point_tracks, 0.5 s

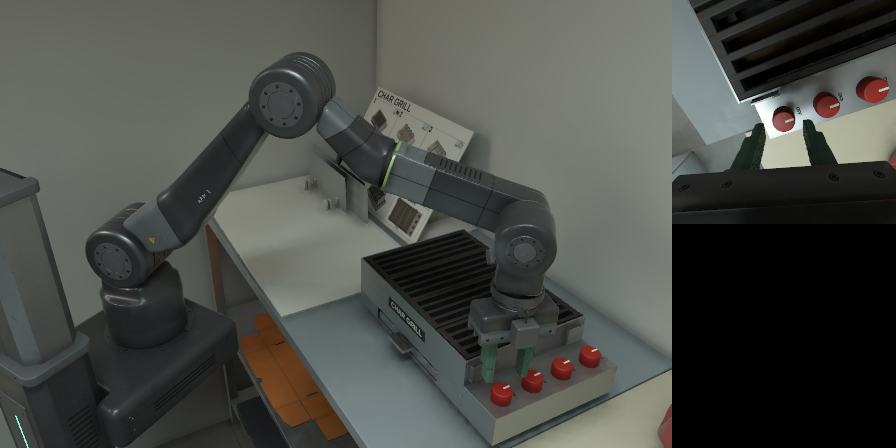R 248 214 878, 2 87 49, 98 -11 16, 42. Base. Camera 1603, -2 -87 -48
0: (514.0, 302.7, 0.820)
1: (483.7, 372.0, 0.873)
2: (523.5, 365.6, 0.883)
base: (0.000, 0.000, 0.000)

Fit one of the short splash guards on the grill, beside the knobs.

0: (479.0, 239.5, 0.897)
1: (459.4, 306.2, 0.951)
2: (484.0, 302.0, 0.960)
